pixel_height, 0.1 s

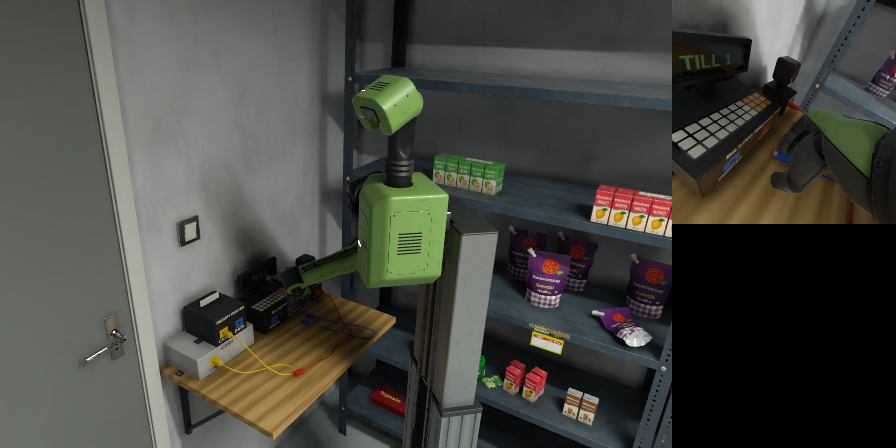R -141 957 1544, -19 98 11, 39 -2 92, 35, tips 15 22 124, 21 72 125, 4 72 125, -13 72 122. Base. Camera 1057, 0 38 93, 100 -1 0

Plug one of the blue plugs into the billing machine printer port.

R293308100500500500501t500500500i500500500m500500500r500500500 B504500489
